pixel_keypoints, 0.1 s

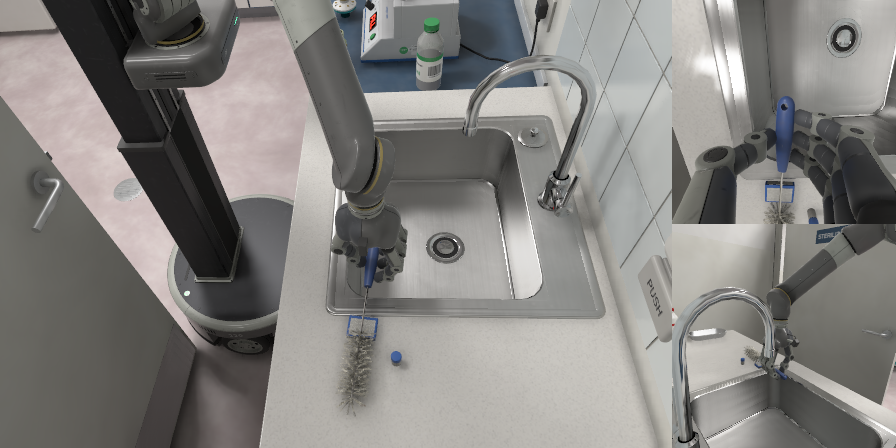R 68 70 976, 10 57 81, 98 8 -18, 19, tips 0 -21 175, 30 20 178, 0 21 177, -30 18 178. Camera 864, -10 -60 -80

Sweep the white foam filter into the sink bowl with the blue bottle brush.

R531495500528548498540550501t500520491i500488496m500492498r500489496
